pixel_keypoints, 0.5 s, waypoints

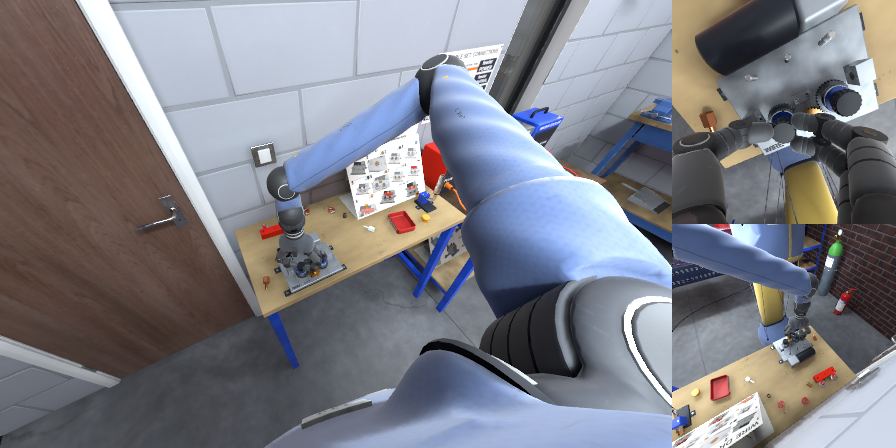R -125 152 874, 1 70 72, 100 0 -2, 19, tips 0 -24 158, 15 17 161, -15 19 160. Base. Camera 809, 0 -69 -72

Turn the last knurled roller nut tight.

R460530500463558508466565492t500515492i500486492m500486493 B500500500
